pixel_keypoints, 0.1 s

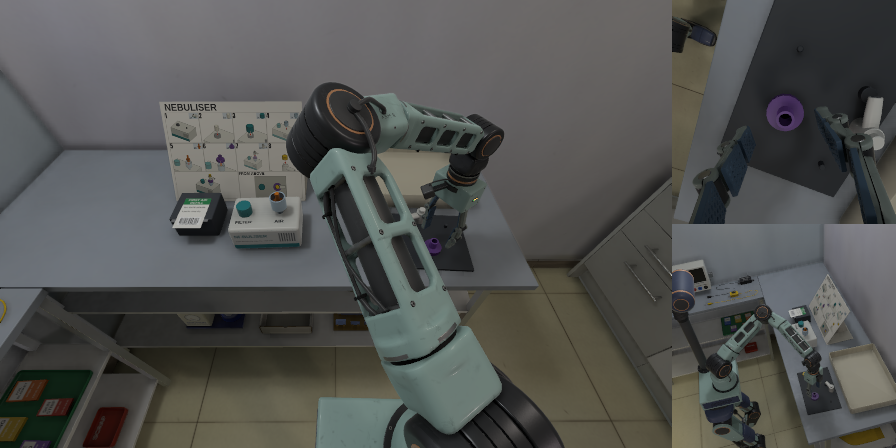R 270 18 785, -1 66 75, -59 -61 53, 69. Head 1 49. Camera 690, 0 -66 -75

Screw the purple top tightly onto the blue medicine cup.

R614461507614527506589496506
